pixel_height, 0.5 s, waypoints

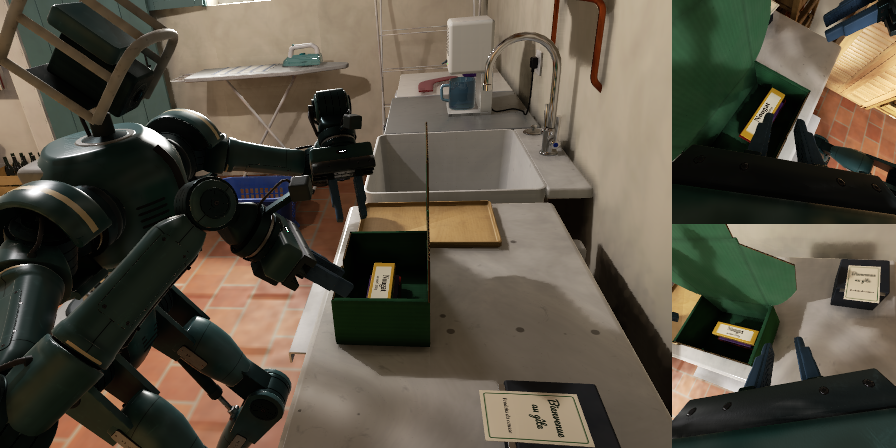R -31 369 577, 69 70 21, 29 0 -96, 30. L -7 370 789, 10 75 -65, -99 0 -16, 30. Base. Camera 554, -4 44 90, 100 9 0

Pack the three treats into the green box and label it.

R337278184 L350212184 B498483523
